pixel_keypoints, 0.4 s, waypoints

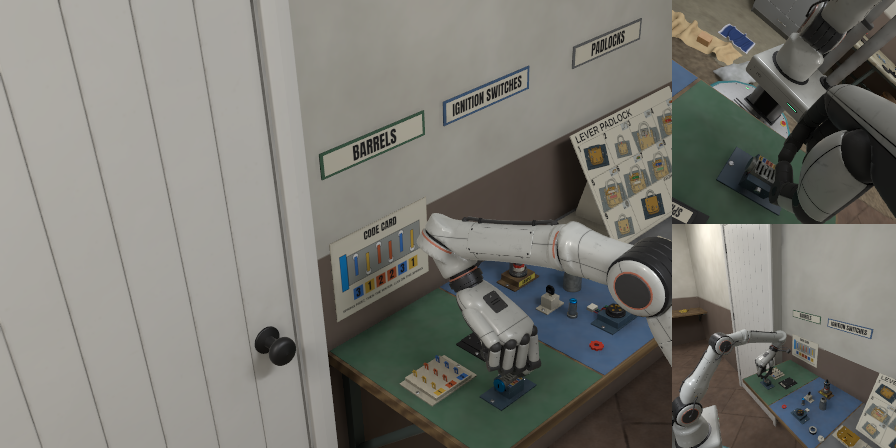R 332 286 1651, 10 88 45, 64 29 -71, 0, tips 24 57 155, 26 75 157, 9 63 91, -14 59 82, -31 59 74. Base. Camera 1144, -8 -87 -49

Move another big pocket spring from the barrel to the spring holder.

R679640494668710498678716500t501504498i501496498m500500500r500500500l501500500 B500500500
